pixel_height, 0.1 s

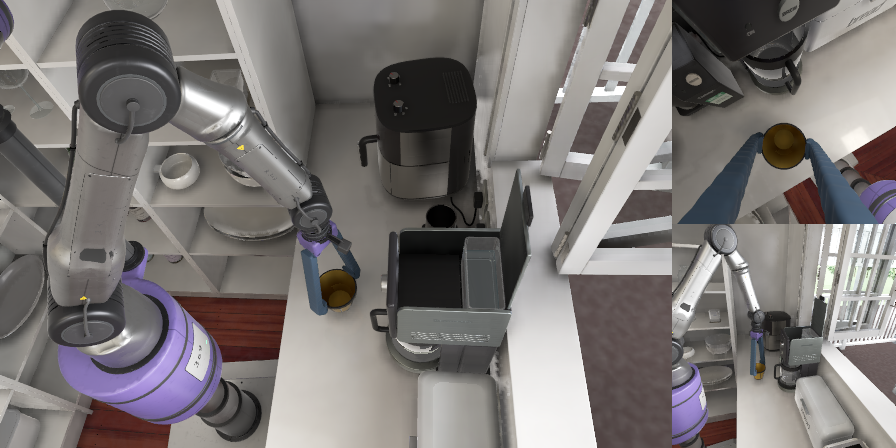R -165 1209 564, 0 100 0, -67 0 -75, 107. Camera 1325, -11 84 53, 99 13 0

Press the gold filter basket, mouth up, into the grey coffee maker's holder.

R333279165500500500497
